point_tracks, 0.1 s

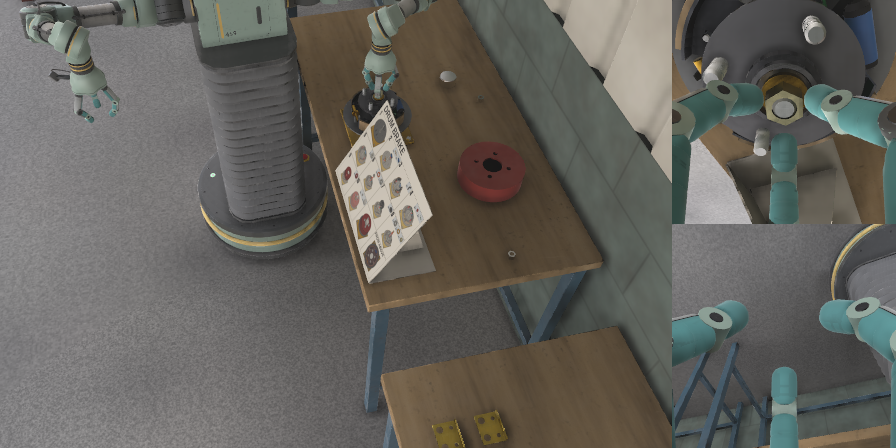R -652 -311 1806, 0 61 79, 58 -65 50, 50, tips 0 -33 147, 29 16 147, -29 17 147. L 132 -417 2020, 0 60 80, 93 -29 22, 30, tips 0 23 146, 20 -11 147, -20 -11 146. Base. Camera 1518, 0 -61 -80
0: (85.4, 76.0, 1.710)
1: (88.9, 117.3, 1.788)
2: (108.1, 103.1, 1.823)
3: (0.000, -0.033, 0.147)
4: (0.029, 0.016, 0.147)
5: (-0.029, 0.017, 0.147)
10: (379.9, 56.6, 1.924)
11: (385.4, 85.9, 2.025)
12: (370.4, 90.0, 2.014)
13: (0.000, 0.023, 0.146)
14: (0.020, -0.011, 0.147)
15: (-0.020, -0.011, 0.146)
base: (0.000, 0.000, 0.000)

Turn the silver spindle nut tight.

0: (85.4, 75.9, 1.710)
1: (88.8, 117.3, 1.788)
2: (108.1, 103.1, 1.823)
4: (0.028, 0.017, 0.147)
5: (-0.028, 0.017, 0.147)
10: (379.5, 57.6, 1.927)
11: (382.4, 84.6, 2.034)
12: (373.0, 93.2, 2.010)
14: (0.020, -0.011, 0.146)
15: (-0.020, -0.012, 0.146)
